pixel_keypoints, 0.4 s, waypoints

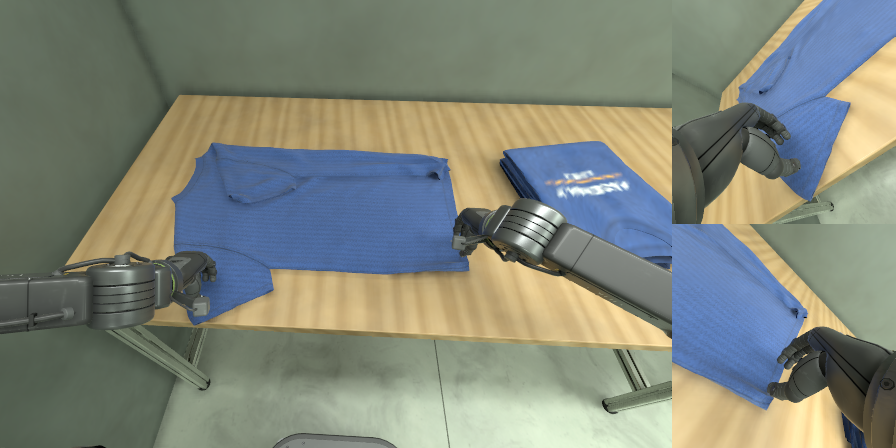R 246 37 624, -1 60 80, 5 -80 60, 28, tips 12 19 105, 18 60 106, 3 60 106, -10 61 102, -24 62 92. L -232 114 569, 0 62 79, -5 79 -62, 29, tips 12 -19 105, 17 -60 105, 4 -60 105, -11 -61 102, -23 -62 92. Base. Head 3 52. Camera 575, 0 -62 -78

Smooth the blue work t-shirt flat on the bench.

R641497512622566510618539505t500501500i500500500m500499500r500500500l500500500 L345569504367636506374602500t500500500i500500500m500500500r500500500l500500500 B500500500
